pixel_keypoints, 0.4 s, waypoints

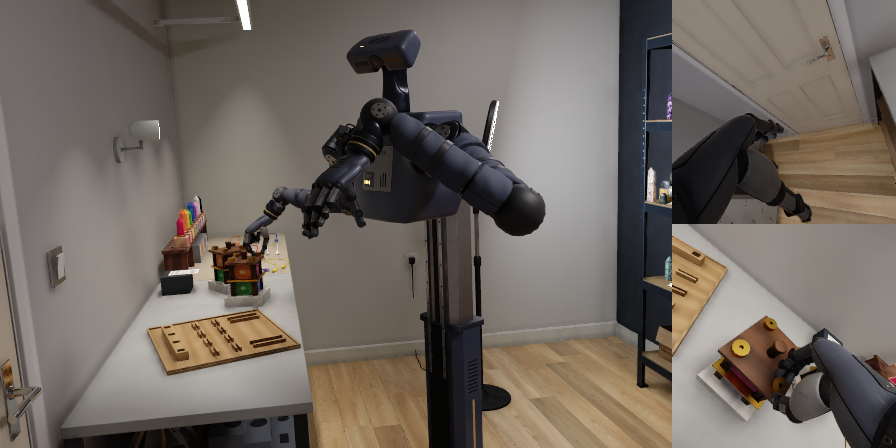R -287 101 2310, 6 99 16, -99 7 -10, 18, tips 15 31 124, 24 64 125, 6 63 124, -10 40 62, -21 40 56. L -2 3 1178, 6 99 16, 84 -14 52, 96, tips 15 12 123, 21 -106 124, 4 -106 125, -13 -107 122, -28 -104 102. Base. Camera 625, -6 -99 -16

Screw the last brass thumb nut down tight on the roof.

R419492499423540495419539503t502509498i499493498m500496498r500500496l500500497 L494406500523495500472508500 B500500500
